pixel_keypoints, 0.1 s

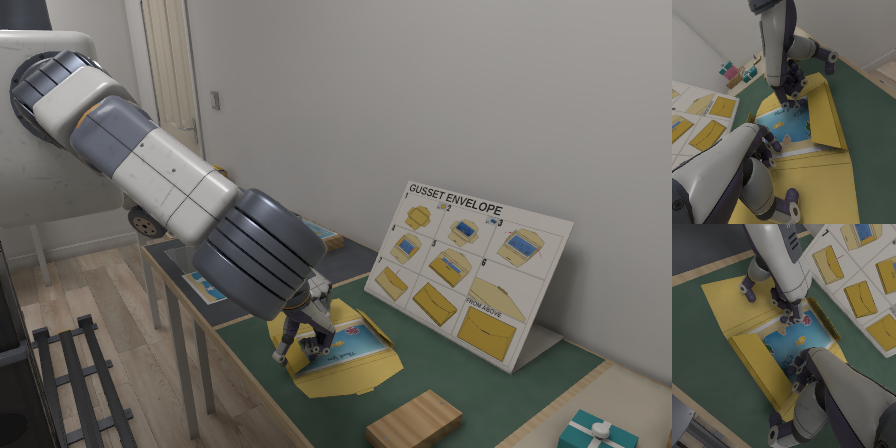R -72 259 844, -22 97 10, 69 8 72, 37, tips 15 11 114, 14 83 114, 6 44 75, -9 40 66, -21 39 60. L -57 223 988, 6 95 31, -74 -17 65, 38, tips 15 -11 113, 15 -83 114, 6 -44 74, -10 -40 66, -21 -39 60. Base. Camera 547, -2 -94 -34

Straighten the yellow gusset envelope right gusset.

R473617500447710497471704502t500500500i500500500m500500500r500500500l500500500 L469582504462648507481662503t501501501i500499502m500500500r500500500l500500501
